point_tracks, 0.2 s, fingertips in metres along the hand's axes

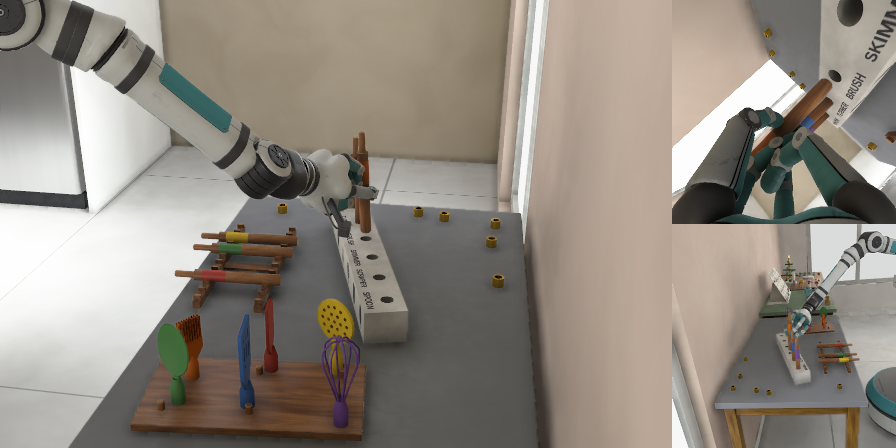R 45 -61 1410, 62 8 78, -73 -31 61, 17, tips 0 -15 146, -20 7 92, 9 15 151, -10 14 150, 13 7 123. Base. Camera 669, 0 -91 -41
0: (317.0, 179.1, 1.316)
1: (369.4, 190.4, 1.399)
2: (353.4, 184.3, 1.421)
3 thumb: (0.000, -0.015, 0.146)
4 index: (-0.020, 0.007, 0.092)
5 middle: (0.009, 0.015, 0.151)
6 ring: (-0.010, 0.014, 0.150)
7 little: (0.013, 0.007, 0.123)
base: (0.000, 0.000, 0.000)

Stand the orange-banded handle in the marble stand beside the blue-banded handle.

0: (318.7, 180.7, 1.322)
1: (369.2, 190.2, 1.407)
2: (360.0, 186.0, 1.420)
3 thumb: (0.000, -0.008, 0.142)
4 index: (-0.020, 0.007, 0.093)
5 middle: (0.008, 0.007, 0.148)
6 ring: (-0.007, 0.006, 0.147)
7 little: (0.014, 0.008, 0.122)
